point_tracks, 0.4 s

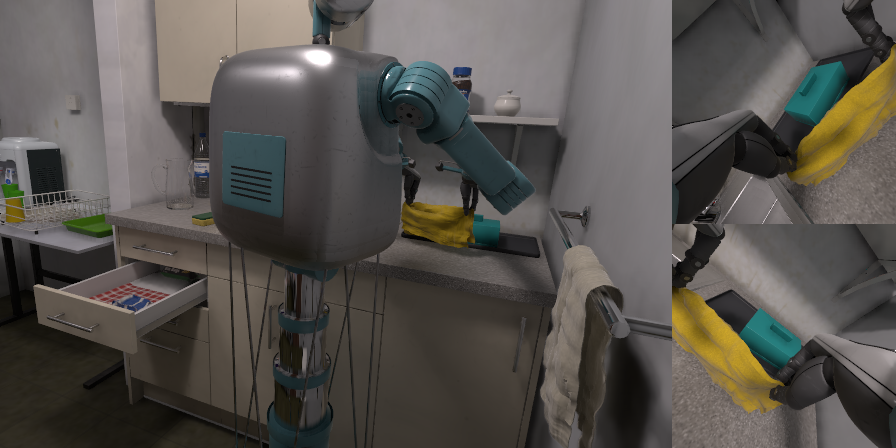R 416 -44 1300, -2 96 29, 53 -23 81, 0, tips 14 34 125, 21 48 125, 3 48 126. L 255 -82 1420, -2 96 29, -70 19 -69, 0, tips 14 -41 125, 21 -46 124, 4 -49 126. Base. Camera 706, 5 -97 -25
0: (470.7, 171.5, 1.266)
1: (465.6, 209.8, 1.292)
2: (467.3, 208.5, 1.308)
3: (0.014, 0.034, 0.125)
4: (0.021, 0.048, 0.125)
5: (0.003, 0.048, 0.126)
10: (411.2, 164.5, 1.386)
11: (407.0, 199.6, 1.413)
12: (410.3, 198.7, 1.427)
13: (0.014, -0.041, 0.125)
14: (0.021, -0.046, 0.124)
15: (0.004, -0.049, 0.126)
base: (0.000, 0.000, 0.000)

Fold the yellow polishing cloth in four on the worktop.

0: (471.8, 171.6, 1.265)
1: (466.6, 209.9, 1.292)
2: (468.2, 208.6, 1.308)
3: (0.018, 0.058, 0.116)
4: (0.019, 0.035, 0.119)
5: (0.005, 0.039, 0.122)
10: (411.8, 164.6, 1.384)
11: (407.6, 199.7, 1.412)
12: (410.9, 198.8, 1.426)
13: (0.018, -0.064, 0.115)
14: (0.019, -0.033, 0.119)
15: (0.005, -0.041, 0.121)
